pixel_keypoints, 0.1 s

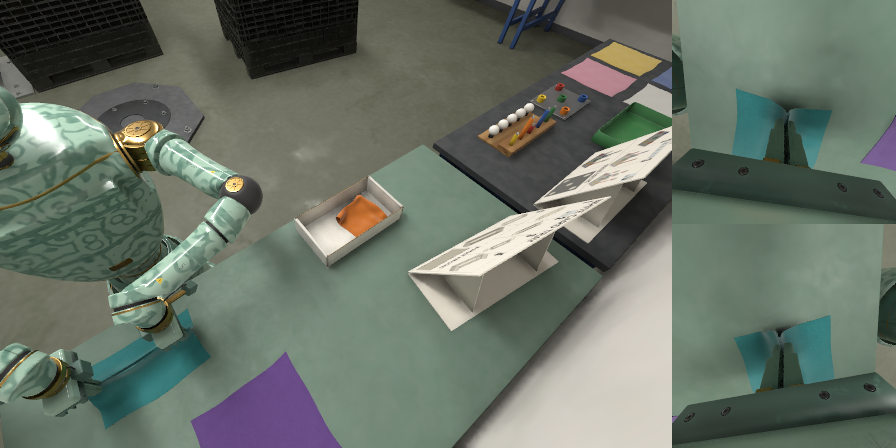R -540 365 678, -1 57 82, -59 -67 45, 3. L -378 269 746, 0 57 82, 60 66 -45, 3. Base. Camera 818, 0 -57 -82

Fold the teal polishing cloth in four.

R211728473254746479252736475 L319635478345663483342654479 B500500500
